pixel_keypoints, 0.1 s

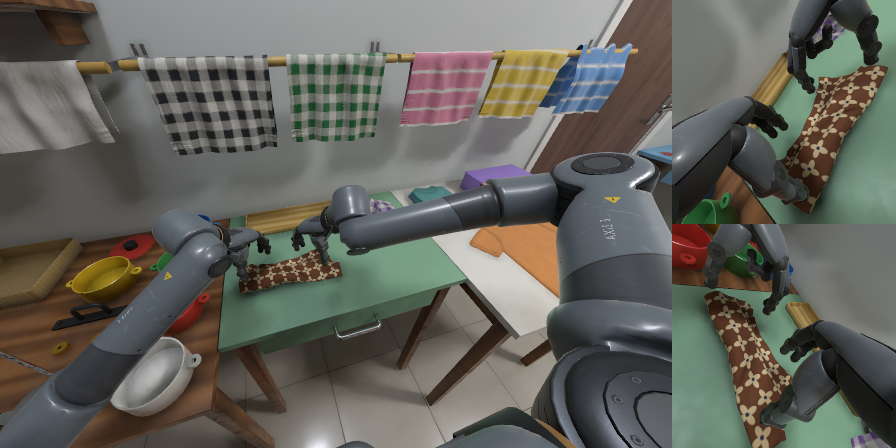R -67 78 622, -3 77 63, -78 -42 47, 77, tips 17 0 124, 28 94 125, 6 94 125, -13 41 67. L -212 99 593, 3 75 66, -28 64 -72, 78, tips 17 1 124, 28 -94 125, 6 -94 125, -13 -40 66. Base. Head -17 40. Camera 1319, 0 -77 -64

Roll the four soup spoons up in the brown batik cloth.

R472493489487561482462530501t500499500i500501500m500501500r500500500 L406508491411585484428537499t500500500i500499500m500499500r500501499 B500500500
